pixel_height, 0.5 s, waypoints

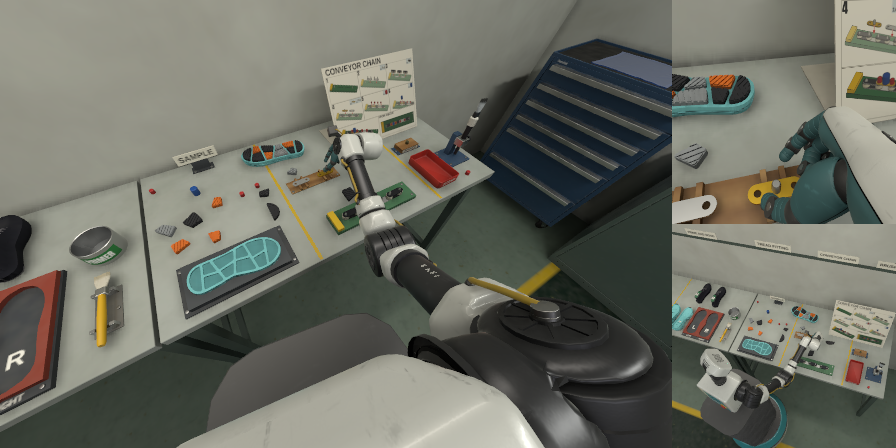R -27 546 646, -56 83 1, 1 0 100, 21, tips 15 21 125, 15 72 125, 6 43 74, -10 40 66, -21 39 59. Base. Camera 601, 1 82 57, 100 -1 0

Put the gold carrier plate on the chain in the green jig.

R325168030500500500488t500508500i500493500m500500500r500500500l500500500 B500500500
